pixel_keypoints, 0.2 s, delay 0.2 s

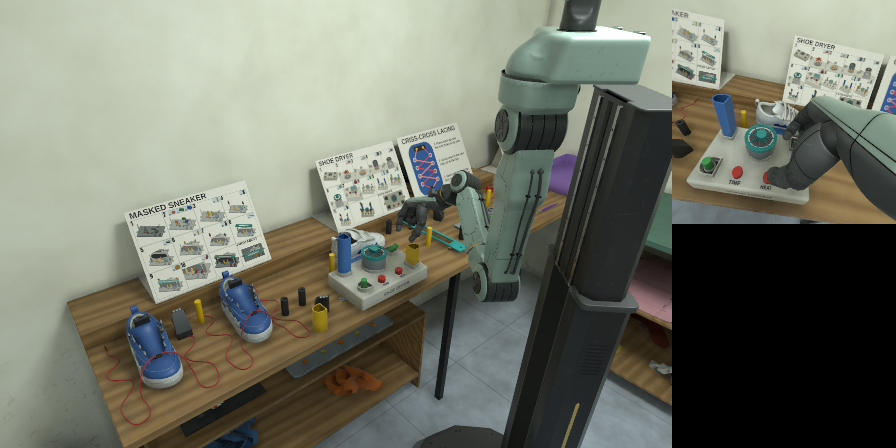R 233 26 1508, -37 88 28, -44 -44 79, 36, tips 19 18 149, 19 94 150, 8 53 89, -13 49 80. Base. Camera 952, -1 -88 -47

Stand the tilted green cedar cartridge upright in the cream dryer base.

R584461542569509539562500534t500506500i500494500m500500500r500500500 B500500500
